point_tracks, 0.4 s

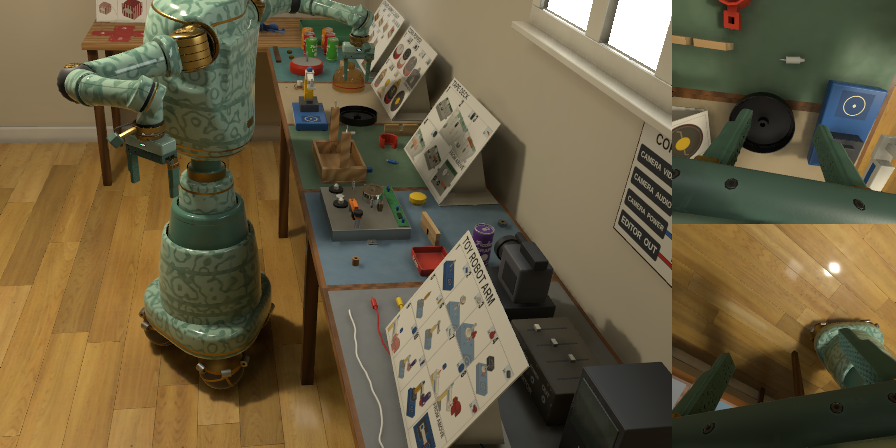R -414 -90 1590, -5 87 50, -85 -30 44, 110. L 72 -526 2502, -6 86 51, -100 -3 -7, 66. Base. Camera 982, 6 -87 -50
0: (149.1, 134.5, 1.530)
1: (174.6, 191.5, 1.562)
2: (132.8, 175.6, 1.619)
10: (357.9, 43.2, 2.441)
11: (343.3, 75.7, 2.499)
12: (367.0, 76.9, 2.505)
base: (0.000, 0.000, 0.000)

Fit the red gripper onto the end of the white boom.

0: (148.4, 134.9, 1.530)
1: (174.1, 191.8, 1.561)
2: (132.3, 176.0, 1.618)
10: (357.6, 43.0, 2.440)
11: (343.1, 75.6, 2.498)
12: (366.8, 76.7, 2.504)
base: (0.037, 0.043, -0.001)
